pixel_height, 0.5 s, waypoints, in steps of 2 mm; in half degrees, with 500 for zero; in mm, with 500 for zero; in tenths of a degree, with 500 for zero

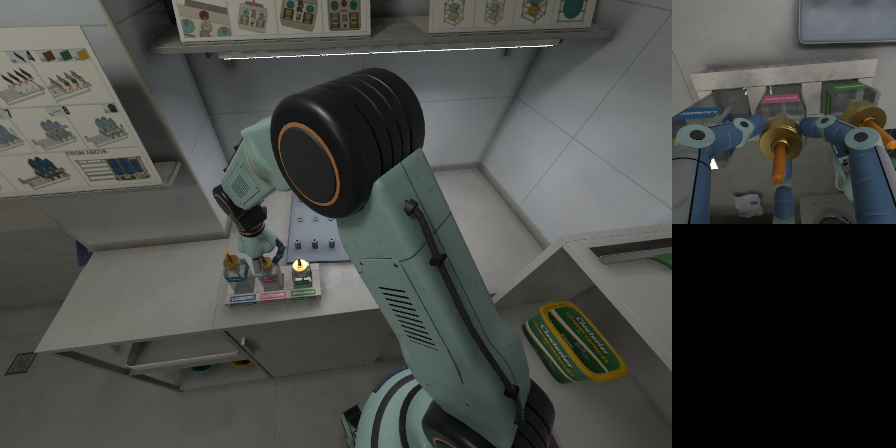R -192 594 367, 1 100 -1, 88 -1 -48, 39, tips 0 -29 146, 21 13 146, -25 14 146. Base. Camera 1561, 0 76 65, 100 0 0

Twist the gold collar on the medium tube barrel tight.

R265263484500406501499t500501500i499500500m500500500 B500500500
